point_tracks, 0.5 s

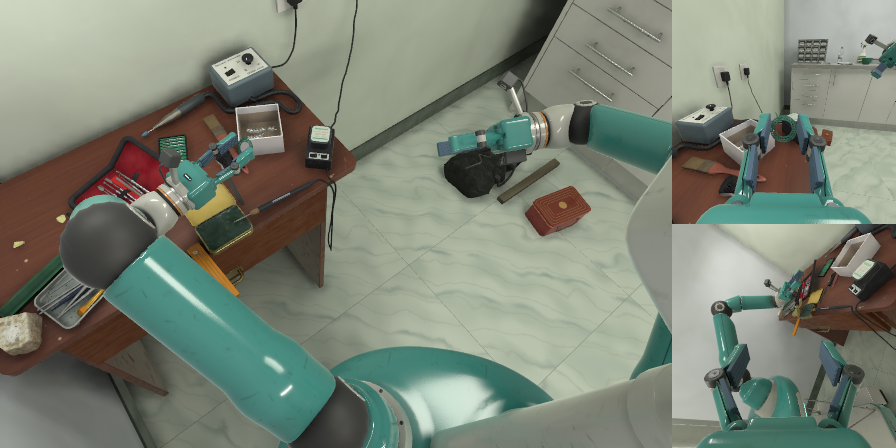R 187 -131 745, -98 16 5, 4 -8 100, 87. L -182 -140 814, 68 -65 33, 73 63 -27, 34. Camera 802, 4 -48 -88
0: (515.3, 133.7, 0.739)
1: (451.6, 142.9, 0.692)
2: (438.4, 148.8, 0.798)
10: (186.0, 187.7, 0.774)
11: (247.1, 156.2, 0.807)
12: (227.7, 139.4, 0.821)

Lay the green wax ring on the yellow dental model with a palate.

0: (468.9, 131.6, 0.775)
1: (410.5, 136.9, 0.725)
2: (401.0, 152.9, 0.789)
10: (242.9, 207.6, 0.758)
11: (295.9, 161.4, 0.761)
12: (276.8, 147.4, 0.773)
